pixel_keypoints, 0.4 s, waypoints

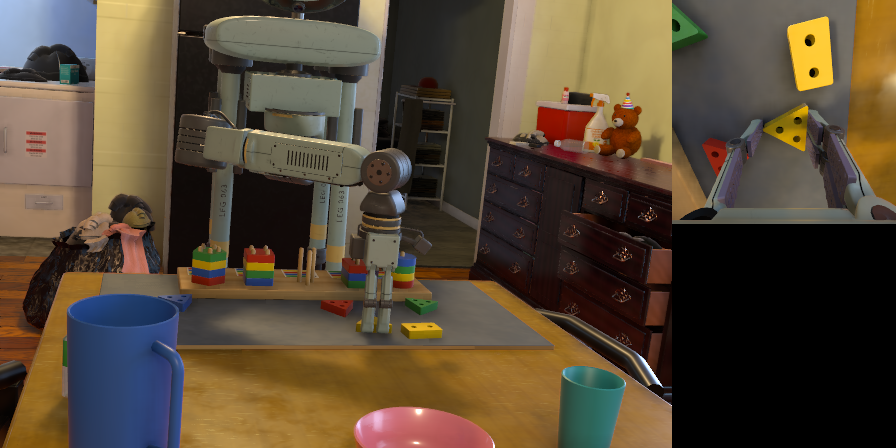R 61 153 1388, -8 98 20, 10 21 -97, 54. Base. Camera 451, 8 -98 -20

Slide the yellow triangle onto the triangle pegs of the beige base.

R517450535500544528520559542
